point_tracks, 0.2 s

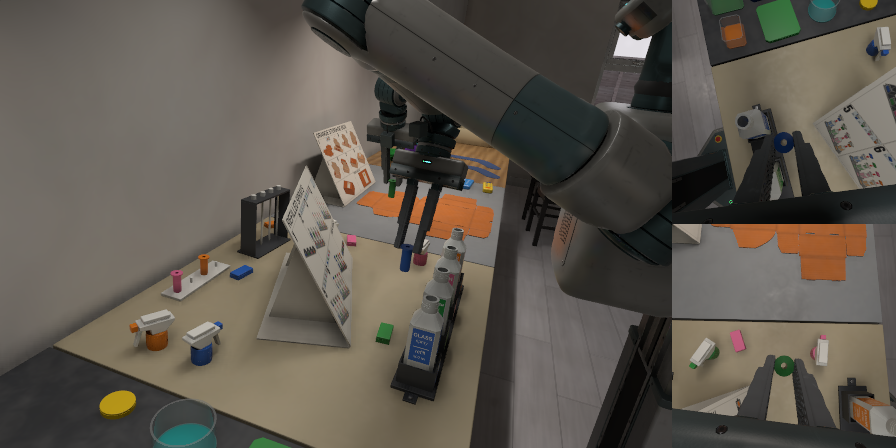R 157 -123 1254, 8 78 62, 87 25 -42, 25. L 134 38 835, -25 97 5, -87 -25 42, 24. Base. Camera 563, 9 -93 -36
0: (392.0, 139.7, 1.179)
1: (384.6, 176.8, 1.263)
2: (399.5, 180.2, 1.244)
10: (424.6, 180.1, 0.829)
11: (396.4, 240.3, 0.845)
12: (419.1, 246.8, 0.826)
base: (0.000, 0.000, 0.000)

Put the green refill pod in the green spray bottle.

0: (391.3, 140.1, 1.181)
1: (384.5, 177.3, 1.265)
2: (398.4, 180.4, 1.247)
10: (423.6, 180.2, 0.831)
11: (396.4, 240.6, 0.846)
12: (417.3, 246.5, 0.829)
base: (-0.038, 0.030, 0.000)
